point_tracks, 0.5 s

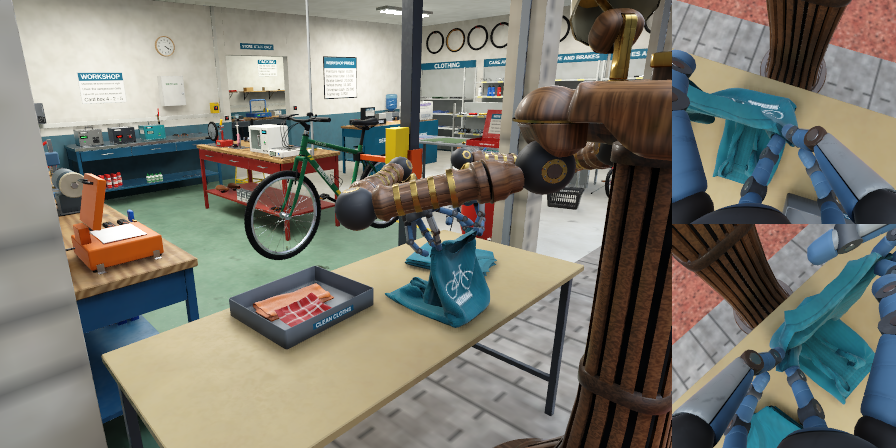R 499 23 1653, 7 96 -26, -65 24 73, 0, tips 0 -11 182, 139 0 161, 1 9 182, -45 0 179. L 336 71 1505, 44 90 5, 17 -3 -99, 1, tips 0 9 181, 139 0 161, 0 -11 181, -46 0 179. Base. Camera 789, -3 -96 -29
0: (466.5, 198.1, 1.683)
1: (473.5, 228.6, 1.645)
2: (468.7, 229.8, 1.660)
3: (0.000, -0.011, 0.182)
4: (0.139, 0.000, 0.161)
5: (0.001, 0.009, 0.182)
6: (-0.045, 0.000, 0.179)
10: (420.0, 212.0, 1.499)
11: (436.8, 244.3, 1.494)
12: (434.4, 244.2, 1.515)
13: (0.000, 0.009, 0.181)
14: (0.139, 0.000, 0.161)
15: (0.000, -0.011, 0.181)
16: (-0.046, 0.000, 0.179)
base: (0.000, 0.000, 0.000)

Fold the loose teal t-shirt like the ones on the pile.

0: (453.1, 206.8, 1.736)
1: (460.0, 236.4, 1.697)
2: (455.6, 237.6, 1.712)
3: (0.000, 0.025, 0.156)
4: (0.140, 0.000, 0.161)
5: (0.000, -0.039, 0.143)
10: (408.2, 220.4, 1.558)
11: (423.3, 252.1, 1.548)
12: (421.4, 252.1, 1.567)
13: (0.000, -0.023, 0.156)
14: (0.140, 0.000, 0.161)
15: (0.000, 0.034, 0.143)
